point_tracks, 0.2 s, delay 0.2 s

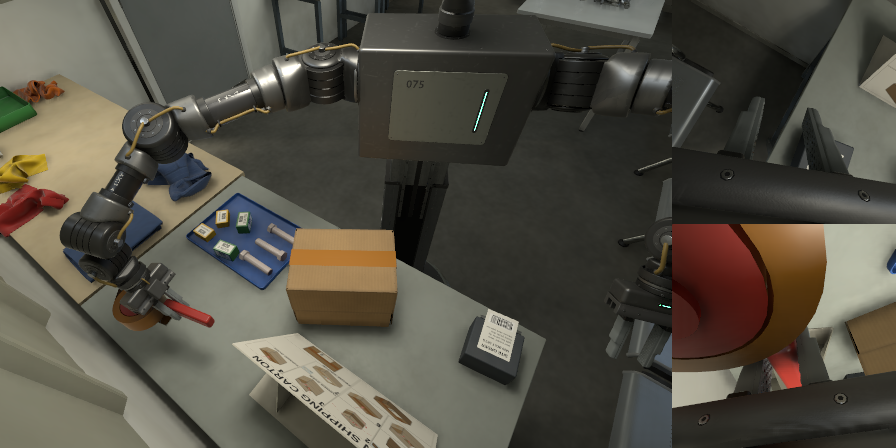R -382 210 849, 48 67 57, 37 -74 56, 22. L 500 221 593, -14 94 31, -95 -22 23, 38. Base. Camera 941, -4 -63 -78
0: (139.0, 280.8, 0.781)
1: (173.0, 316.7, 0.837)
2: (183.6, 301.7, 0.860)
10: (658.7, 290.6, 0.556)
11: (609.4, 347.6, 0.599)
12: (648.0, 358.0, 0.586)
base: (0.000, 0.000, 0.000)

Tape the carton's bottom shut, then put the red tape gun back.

0: (144.0, 282.8, 0.800)
1: (178.9, 314.5, 0.861)
2: (184.0, 307.4, 0.873)
10: (659.1, 286.6, 0.558)
11: (610.2, 343.9, 0.600)
12: (648.7, 354.2, 0.587)
base: (-0.001, 0.000, 0.000)
